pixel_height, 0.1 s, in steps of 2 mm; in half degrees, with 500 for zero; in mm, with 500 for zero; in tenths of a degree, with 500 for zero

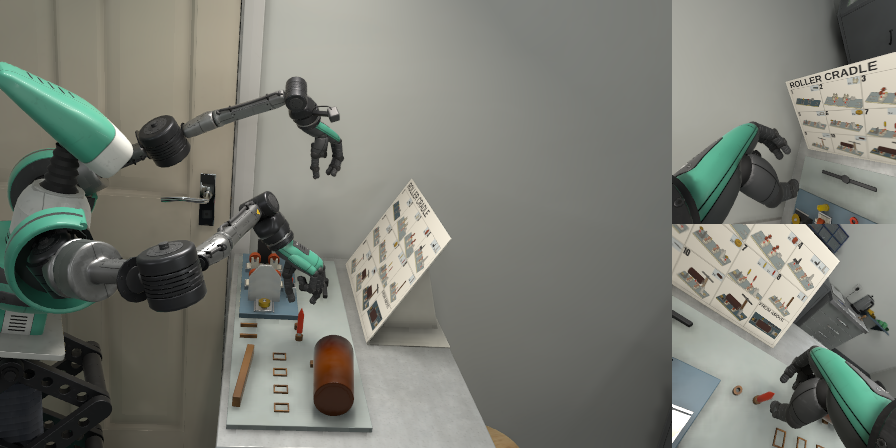R -1 674 1328, 0 100 -1, 100 0 0, 17, tips 14 24 125, 15 69 126, 6 43 74, -10 40 66, -21 39 59. L 21 484 1633, 0 100 0, -67 0 -74, 37, tips 15 -21 124, 24 -73 125, 6 -73 125, -10 -40 66, -22 -39 59. Base. Camera 1648, 4 35 93, 99 -10 0

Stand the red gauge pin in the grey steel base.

R302302480500500499501t500500500i500500500m500500500r500500500l500500500 L323171582500500500501t501500500i500500500r500500500l500500500 B500500500
